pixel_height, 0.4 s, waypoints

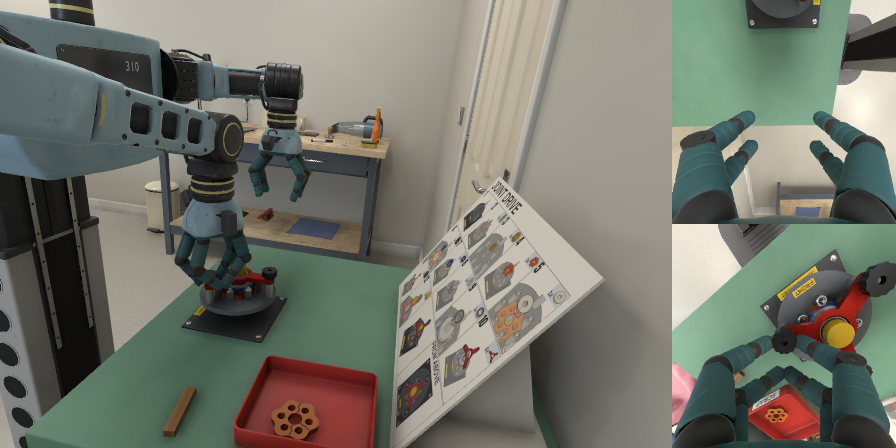R -164 304 541, 0 100 0, 71 0 71, 20, tips 18 -18 130, 19 18 131, -19 6 127, -19 -6 126. L -103 228 803, 0 100 0, -98 0 20, 60, tips 18 38 131, 19 -38 131, -19 -38 131, -19 38 131. Base. Camera 403, 3 34 94, 100 -9 0

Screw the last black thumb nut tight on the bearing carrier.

R206278099500575500486t500510496i500482493m500494498r500506498 L278190175500500500499t500500500i500500500m500500500r500500500 B500500500
